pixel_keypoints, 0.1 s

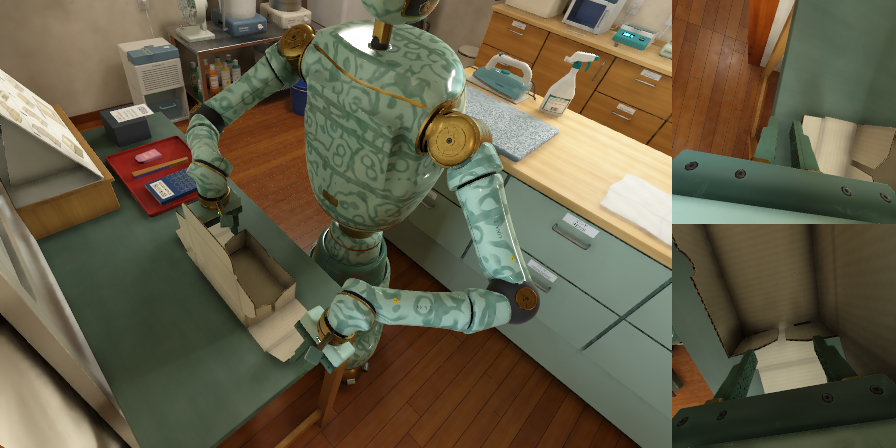R -288 32 922, -13 70 71, -72 42 -55, 72. L -73 283 758, -53 68 50, -63 -71 30, 17. Base. Camera 785, 12 -70 -71

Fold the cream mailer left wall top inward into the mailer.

R379468504399509502368532507 L497652492453677492467708494 B500500500
